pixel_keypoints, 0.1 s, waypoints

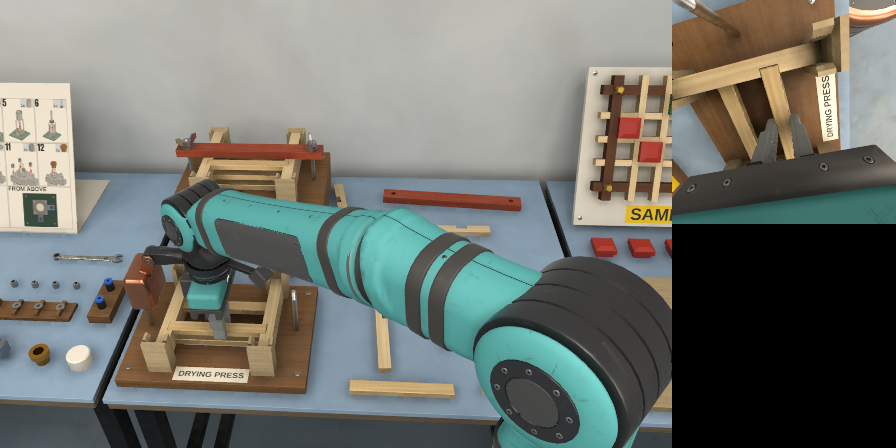R -184 164 994, 3 78 63, -7 63 -78, 19. Camera 802, -2 -78 -63

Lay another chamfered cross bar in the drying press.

R375570501389633505382669496
